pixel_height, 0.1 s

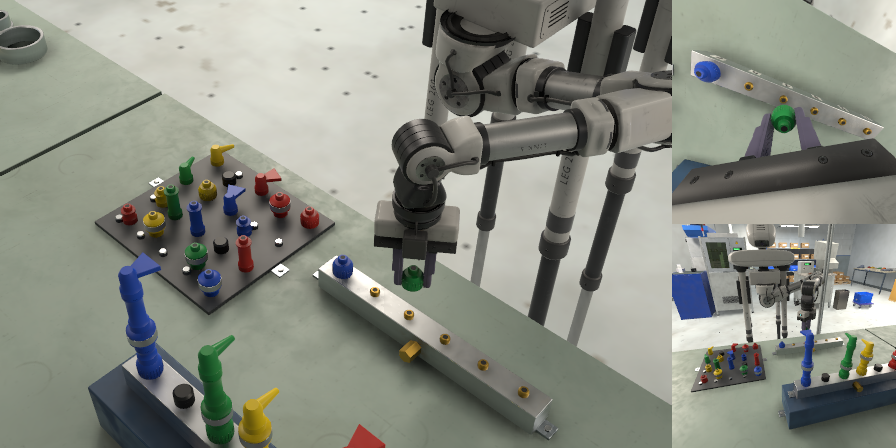R 111 845 814, 1 100 0, 99 -1 -14, 30. Base. Camera 966, 0 67 74, 100 0 0

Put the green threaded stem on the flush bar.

R411279112500500500470 B500500500
